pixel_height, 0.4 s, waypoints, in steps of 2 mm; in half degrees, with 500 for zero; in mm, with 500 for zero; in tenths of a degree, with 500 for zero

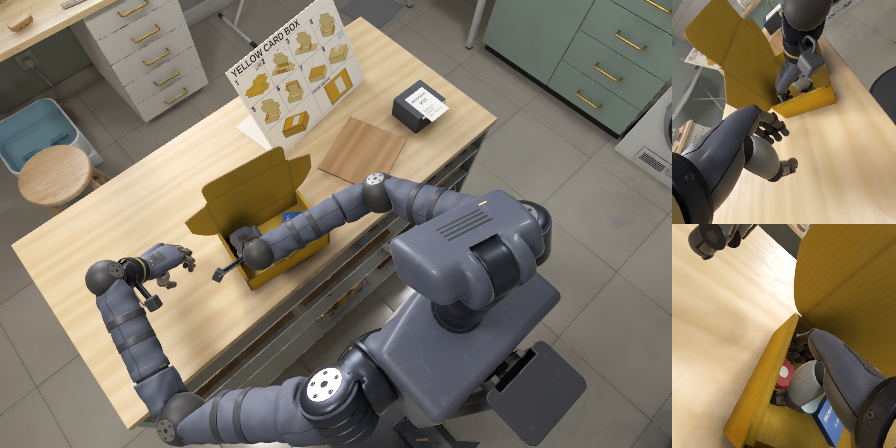R -257 1147 467, 0 100 0, -56 0 83, 61, tips 15 9 125, 21 85 126, 4 85 126, -12 84 122, -27 86 109. L -390 1041 371, 0 100 0, -59 0 -81, 37, tips 15 -21 124, 21 -73 125, 4 -73 125, -13 -73 122, -27 -75 110. Base. Camera 2025, -1 90 44, 100 1 0

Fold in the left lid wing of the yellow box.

R244250455500500500501t500500500i500500500m500500500r500500500l500501500 L177273495511486495501t500501500i500500500m500500500r500500500l500500500 B500500500
